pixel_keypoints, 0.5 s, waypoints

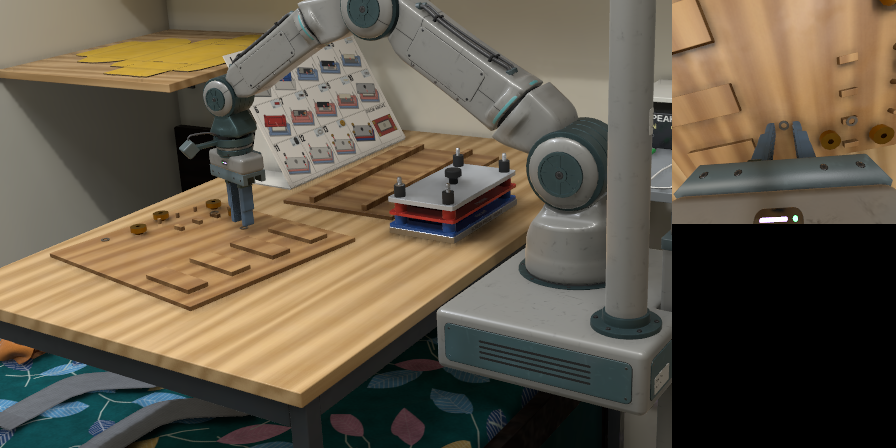R -168 -13 1882, 8 94 33, -60 -22 77, 25. Base. Camera 1461, -7 -94 -33

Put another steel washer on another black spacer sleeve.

R400402502 B500500500
